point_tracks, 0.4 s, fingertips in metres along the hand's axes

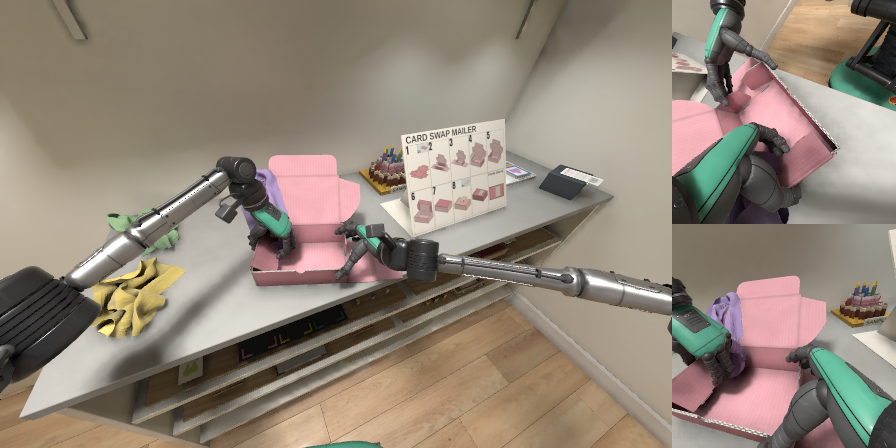R 6 70 566, -71 47 52, 2 -73 68, 96, tips 15 -21 118, 21 110 122, 9 116 119, -15 116 118, -28 104 102. L -173 67 580, -37 70 62, -93 -28 -24, 50, tips 15 -13 125, 24 -77 125, 7 -79 125, -10 -40 66, -21 -39 59. Base. Head -6 33. Camera 489, 1 -75 -66
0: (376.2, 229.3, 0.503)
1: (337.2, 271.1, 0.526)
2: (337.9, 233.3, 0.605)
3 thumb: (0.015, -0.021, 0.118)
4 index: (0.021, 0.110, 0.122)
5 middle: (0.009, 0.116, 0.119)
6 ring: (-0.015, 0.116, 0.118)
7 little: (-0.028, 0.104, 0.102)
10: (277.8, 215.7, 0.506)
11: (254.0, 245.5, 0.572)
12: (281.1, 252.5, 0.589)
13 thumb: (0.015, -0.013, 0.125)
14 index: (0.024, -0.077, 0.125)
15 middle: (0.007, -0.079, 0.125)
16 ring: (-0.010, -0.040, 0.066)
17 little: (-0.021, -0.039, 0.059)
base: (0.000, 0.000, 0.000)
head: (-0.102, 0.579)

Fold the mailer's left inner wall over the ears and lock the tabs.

0: (375.8, 230.4, 0.508)
1: (337.0, 272.1, 0.529)
2: (337.8, 235.0, 0.610)
3 thumb: (0.015, -0.020, 0.119)
4 index: (0.021, 0.110, 0.121)
5 middle: (0.004, 0.116, 0.119)
6 ring: (-0.013, 0.108, 0.121)
7 little: (-0.028, 0.106, 0.102)
10: (278.1, 215.8, 0.508)
11: (259.7, 246.8, 0.577)
12: (276.0, 251.0, 0.587)
13 thumb: (0.016, -0.032, 0.122)
14 index: (0.023, -0.068, 0.124)
15 middle: (0.006, -0.071, 0.123)
16 ring: (-0.010, -0.040, 0.061)
17 little: (-0.020, -0.039, 0.056)
head: (-0.099, 0.579)
